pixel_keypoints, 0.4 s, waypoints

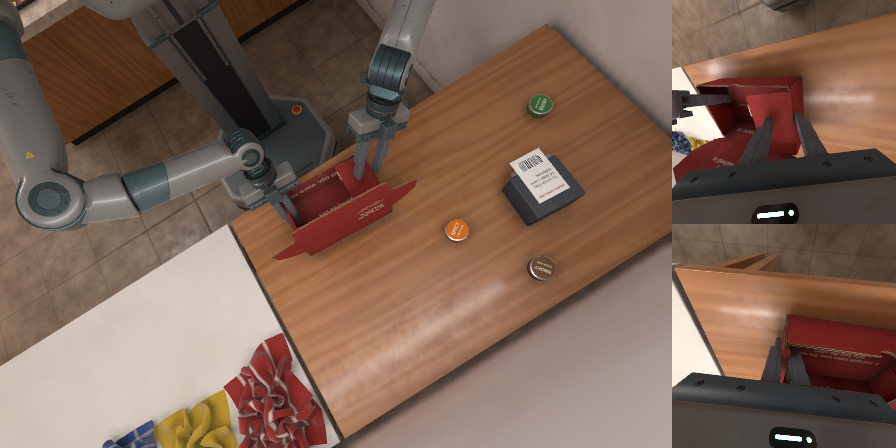R -110 -10 967, 31 56 77, 88 -48 -1, 9. L 76 -131 898, -10 62 78, 86 -34 39, 42. Base. Camera 922, -16 -26 -95

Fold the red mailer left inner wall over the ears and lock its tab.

R437450502454496502461490502 L541363526541418521523427525 B500500500
